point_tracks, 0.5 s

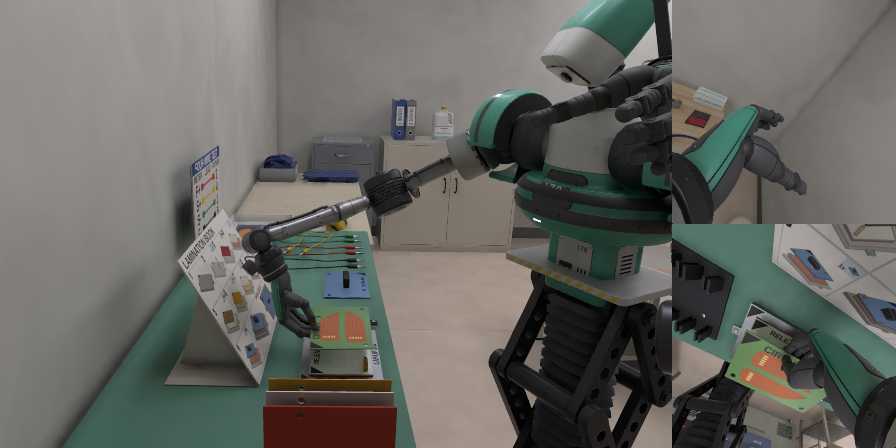R -32 210 1224, 92 39 -6, -36 89 26, 0, tips 19 64 112, 21 72 126, 4 71 127, -13 73 121, -28 80 110. L 206 -88 478, -93 33 -16, -23 -18 96, 96, tips 15 12 123, 21 -106 124, 4 -106 125, -13 -107 122, -28 -104 102. Base. Camera 623, 2 -96 -26
0: (268.8, 298.7, 1.231)
1: (321.6, 317.0, 1.222)
2: (318.3, 324.9, 1.227)
3: (0.019, 0.064, 0.112)
4: (0.021, 0.072, 0.126)
5: (0.004, 0.071, 0.127)
6: (-0.013, 0.073, 0.121)
7: (-0.028, 0.080, 0.110)
10: (700.6, 77.1, 0.497)
11: (541.5, 118.0, 0.533)
12: (631.5, 118.3, 0.422)
13: (0.015, 0.012, 0.123)
14: (0.021, -0.106, 0.124)
15: (0.004, -0.106, 0.125)
16: (-0.013, -0.107, 0.122)
17: (-0.028, -0.104, 0.102)
base: (0.000, 0.000, 0.000)

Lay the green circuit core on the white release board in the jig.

0: (273.2, 298.7, 1.229)
1: (324.1, 322.6, 1.224)
2: (319.7, 330.1, 1.229)
3: (0.022, 0.077, 0.101)
4: (0.020, 0.062, 0.124)
5: (0.004, 0.064, 0.124)
10: (700.5, 77.3, 0.497)
11: (541.4, 118.1, 0.533)
12: (631.4, 118.5, 0.422)
